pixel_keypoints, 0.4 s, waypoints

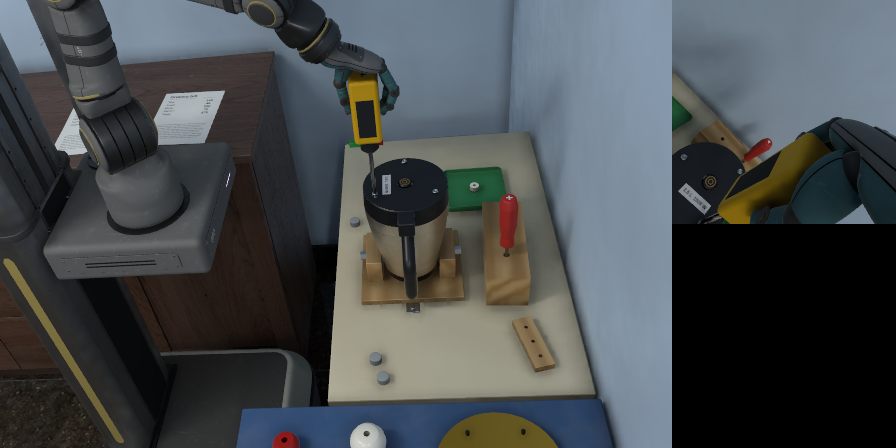R 46 -174 1043, 13 73 68, 99 -6 -13, 36, tips 12 12 104, 18 60 105, 4 61 105. Base. Camera 952, -13 -73 -67

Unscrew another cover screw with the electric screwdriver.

R523209499519321498546318500t504535489i499477492m500487496
